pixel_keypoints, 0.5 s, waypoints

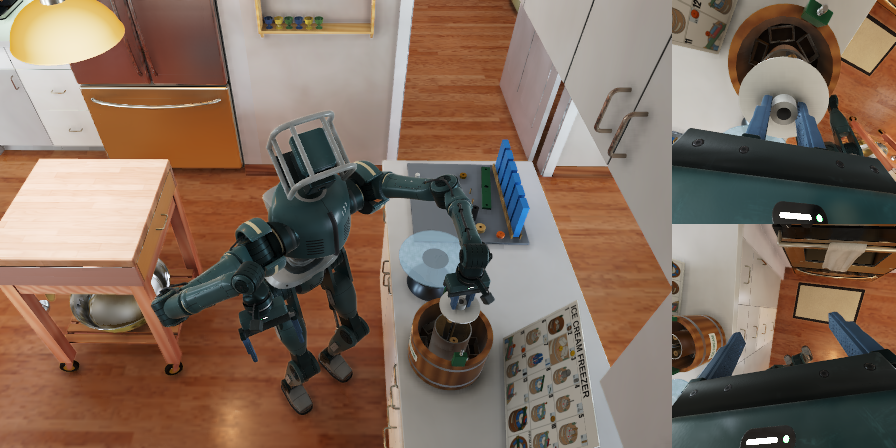R -144 302 1273, 27 86 44, -92 36 -13, 110. L 351 223 1455, 1 68 73, -98 14 -12, 31. Base. Camera 1507, 0 -68 -73

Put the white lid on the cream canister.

R425624500 L626596529612635527626631526 B500500500
